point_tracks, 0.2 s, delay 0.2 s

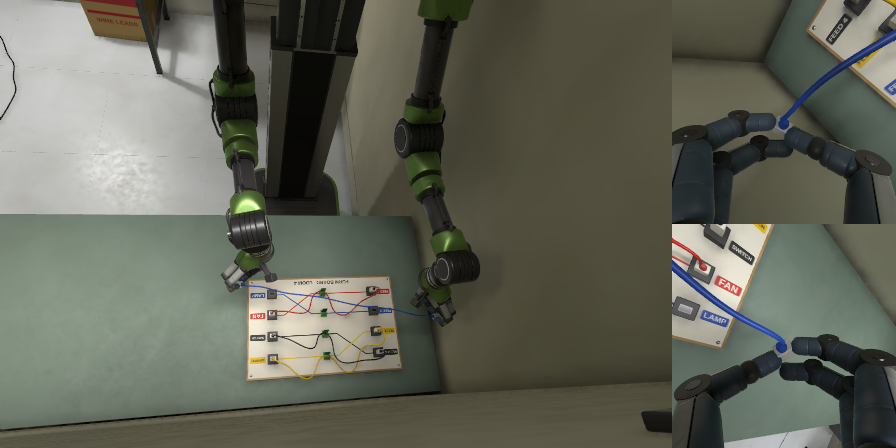R -251 151 1002, -50 68 53, -57 20 -80, 2, tips 0 -11 129, 12 15 131, -12 2 127. L 268 247 1059, 17 80 58, -58 -39 71, 0, tips 0 9 128, 12 -16 131, -12 2 127. Base. Camera 1162, 18 -41 -89
0: (255.0, 251.9, 0.938)
1: (239.8, 280.8, 1.011)
2: (233.1, 283.6, 0.993)
3: (0.000, -0.011, 0.129)
4: (0.012, 0.015, 0.131)
5: (-0.012, 0.002, 0.127)
10: (433.4, 283.3, 0.989)
11: (431.8, 312.7, 1.066)
12: (437.5, 316.9, 1.052)
13: (0.000, 0.009, 0.128)
14: (0.012, -0.016, 0.131)
15: (-0.012, 0.002, 0.127)
base: (0.000, 0.000, 0.000)

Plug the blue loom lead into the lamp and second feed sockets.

0: (254.7, 253.7, 0.949)
1: (239.4, 282.3, 1.021)
2: (233.4, 284.8, 1.005)
3: (0.000, -0.005, 0.127)
4: (0.012, 0.004, 0.125)
5: (-0.012, 0.003, 0.128)
10: (431.2, 284.6, 1.001)
11: (429.8, 313.6, 1.078)
12: (435.3, 317.8, 1.063)
13: (0.000, -0.003, 0.121)
14: (0.012, 0.005, 0.116)
15: (-0.012, 0.006, 0.123)
